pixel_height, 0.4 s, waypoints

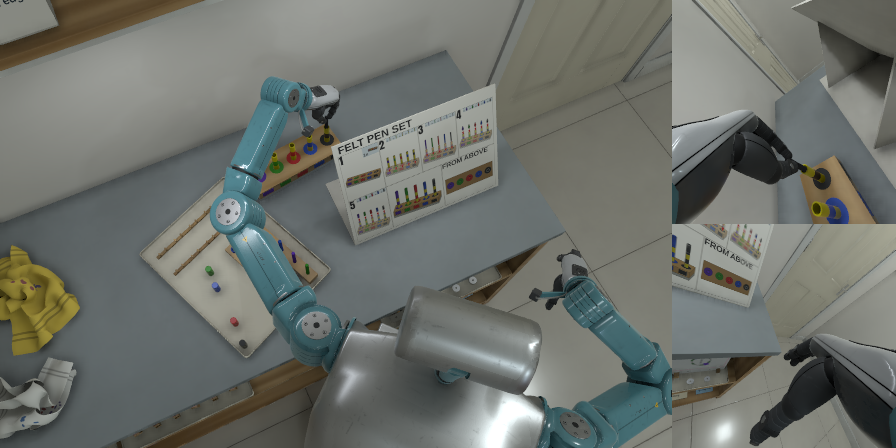R 501 1247 369, 0 100 0, 39 0 92, 96, tips 15 -12 123, 21 106 124, 4 106 125. L -21 1229 790, 3 100 3, -75 5 -66, 0, tips 15 -38 124, 16 -57 125, 7 -45 63. Base. Camera 1384, 0 93 38, 100 0 0

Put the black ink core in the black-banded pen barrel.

R556281137500500500500 L325123123500499501500t500498500i500502500m500500500 B500500500
